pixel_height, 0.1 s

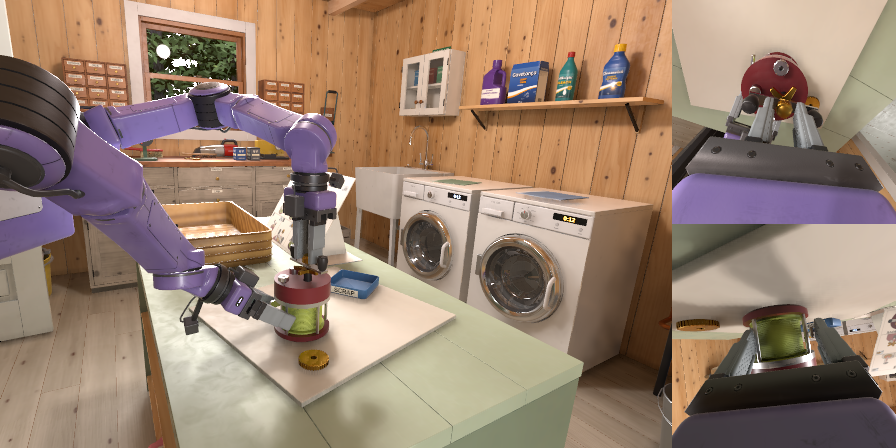R -102 342 681, 70 56 44, -53 0 85, 81. L -44 223 682, 0 100 0, 71 0 -70, 30. Base. Camera 394, 1 23 97, 100 -4 0

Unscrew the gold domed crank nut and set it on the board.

R276311052500500500490 L307253171500577500500 B500500500
